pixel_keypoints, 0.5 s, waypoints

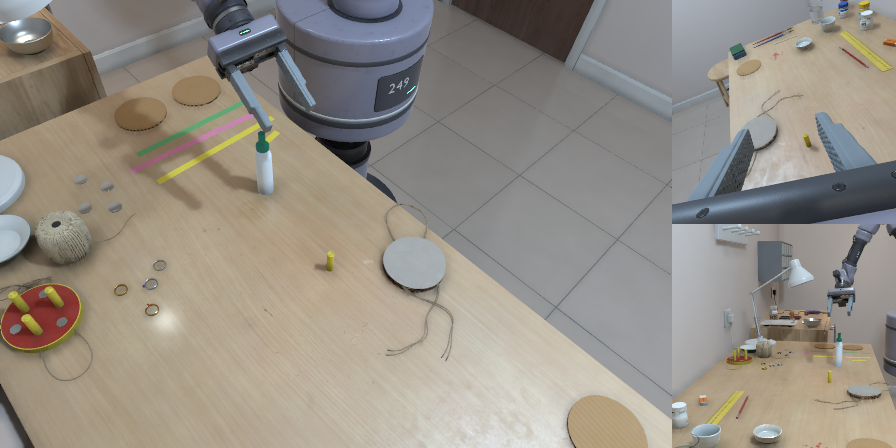R -75 -170 760, 52 85 -4, -81 48 -33, 66. Camera 731, 6 -63 -78

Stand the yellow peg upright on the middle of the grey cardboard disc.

R485399531511502570473510593
